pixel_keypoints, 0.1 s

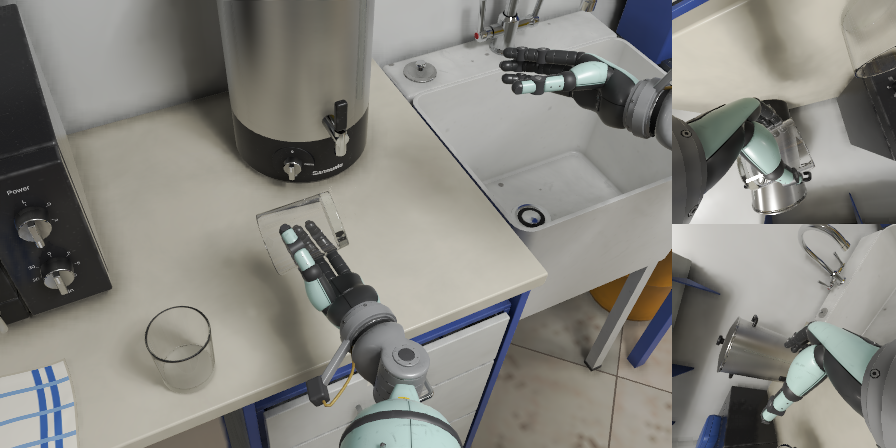R 213 -179 817, -99 -7 10, 12 -49 86, 96, tips 15 -12 123, 21 106 124, 4 106 125, -13 107 122. L -54 17 842, -56 -83 7, 0 -8 -100, 69, tips 16 -3 125, 20 -87 126, 4 -86 125, -13 -85 122. Camera 822, 1 -65 -76

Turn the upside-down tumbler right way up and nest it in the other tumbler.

R783279500684295500674251500 L474667472438520484428535465t498465496i500521498m500511498r500505500
